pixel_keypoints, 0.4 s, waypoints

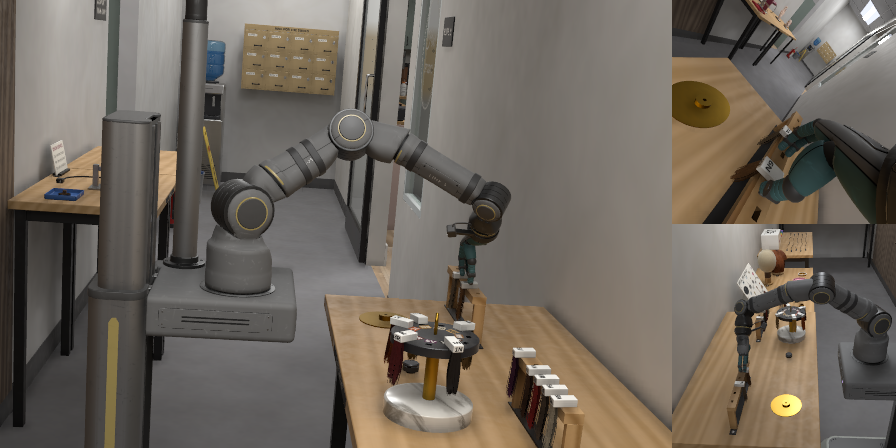R 284 111 1938, -3 97 25, -7 -25 97, 46, tips 13 10 104, 18 68 105, 3 69 105. Base. Camera 594, 8 -98 -19

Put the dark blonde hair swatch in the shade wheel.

R633497499633583501626570498t500506500i500495500m500495500 B500500500
